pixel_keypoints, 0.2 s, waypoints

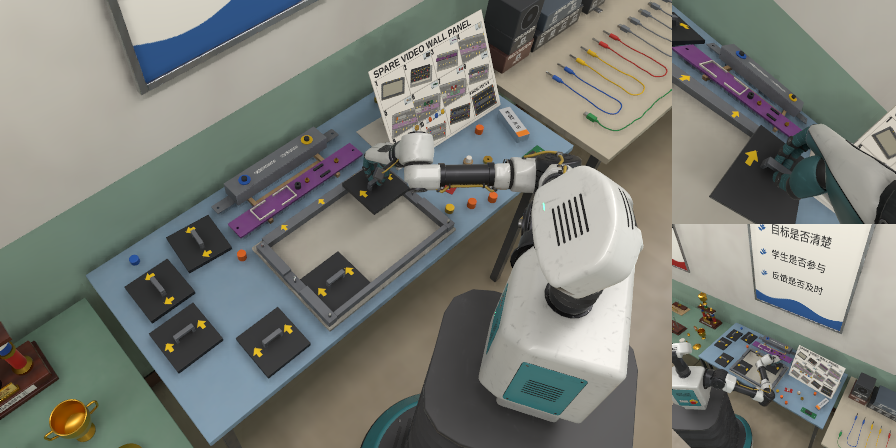R 107 -118 1606, 1 57 82, -66 -61 43, 7, tips 15 37 125, 23 59 125, 6 59 126, -10 42 56, -22 42 51. Base. Camera 1367, -1 -57 -82

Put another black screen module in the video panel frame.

R541387503541436504536429502t501515495i499493498m500492497r500500500l501500500 B500500499
